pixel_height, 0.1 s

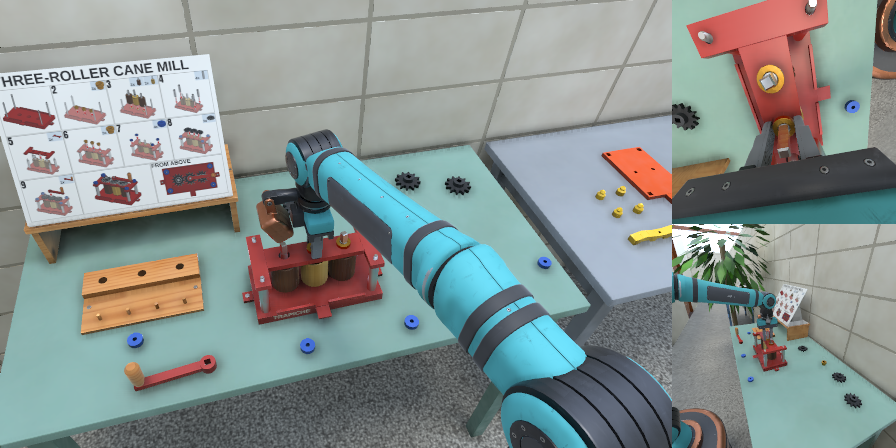R -18 737 650, 0 100 0, 27 0 -96, 28. Camera 869, 3 72 69, 100 -4 0

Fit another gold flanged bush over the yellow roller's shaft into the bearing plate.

R313245131500500500472
